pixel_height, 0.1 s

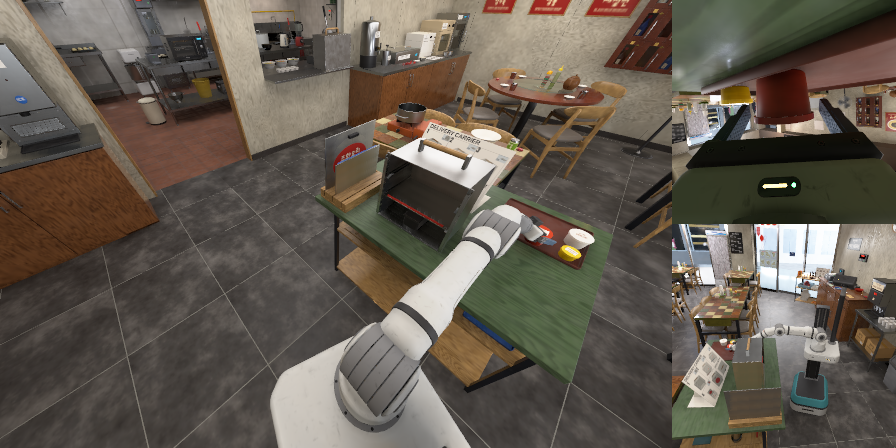R 825 661 616, 90 43 11, -12 1 99, 100. Base. Head -25 45. Camera 713, 0 71 71, 100 0 0

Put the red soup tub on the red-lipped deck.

R540231053500500500494 B500500500 E501500
